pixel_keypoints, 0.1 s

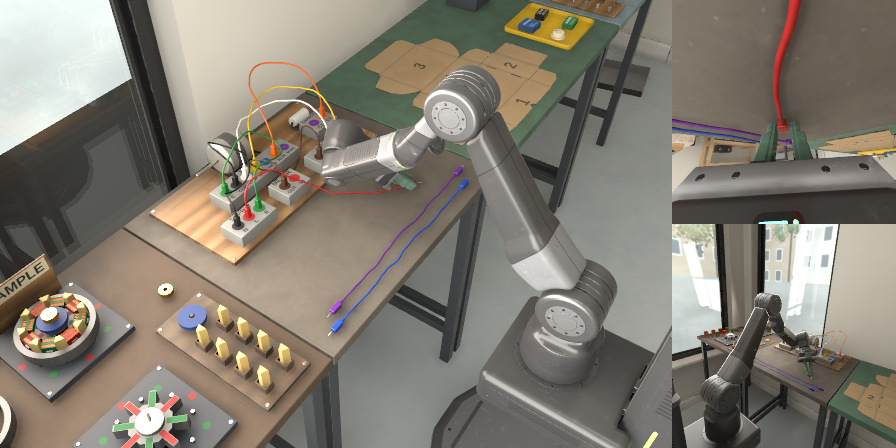R 171 -101 1512, 70 35 62, -27 -68 69, 18. Base. Camera 1839, -3 -71 -71

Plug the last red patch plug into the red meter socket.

R537404500573438504569430496 B500500500
